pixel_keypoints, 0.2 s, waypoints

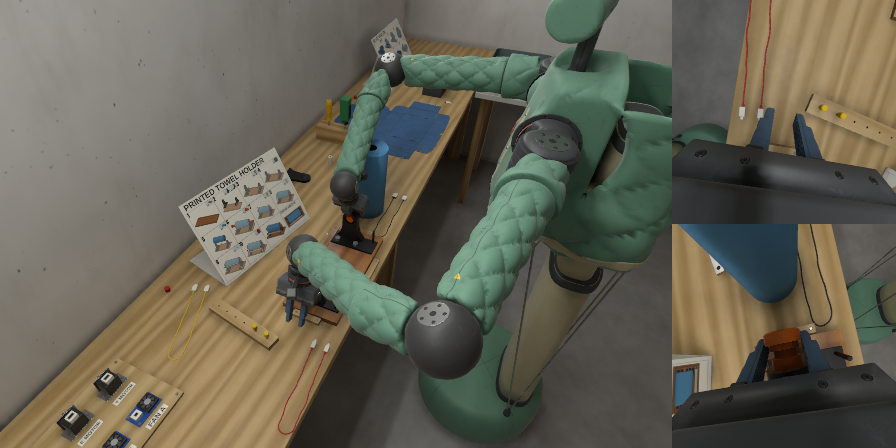R 68 -44 1527, 21 36 91, 90 28 -32, 44. L -110 257 1176, -14 91 40, -90 -28 32, 28. Base. Camera 1098, -1 -75 -67

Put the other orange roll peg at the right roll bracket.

R512459499508475501529485497 L463584500 B500500500
